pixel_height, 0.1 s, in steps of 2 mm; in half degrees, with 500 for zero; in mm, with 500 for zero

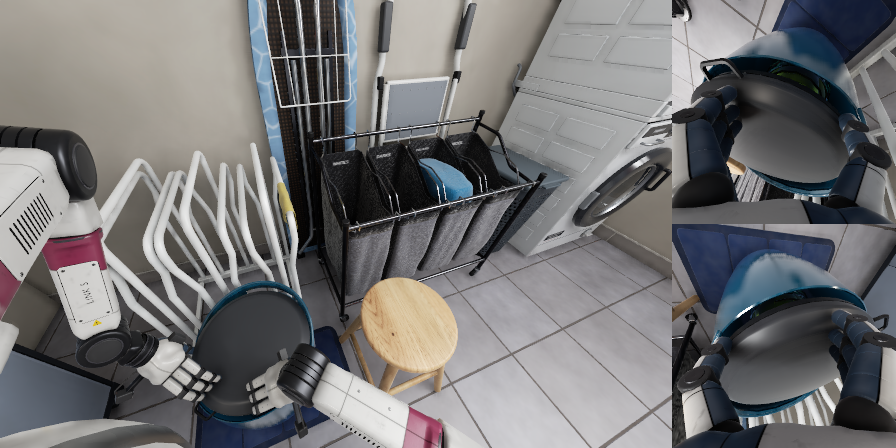R -139 661 145, -37 92 15, -83 -25 -50, 114, tips 0 -71 143, 23 61 147, 0 60 146, -23 64 147. L -349 659 173, 36 93 3, -70 25 67, 117, tips 0 74 142, 23 -60 147, 0 -60 147, -23 -60 148. Camera 1129, 0 67 74, 100 0 0

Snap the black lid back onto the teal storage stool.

R277380233499498501485t501514503i500501500m498499500r500500500 L201367233498502501485t500487503i500500500m500500500r500500500
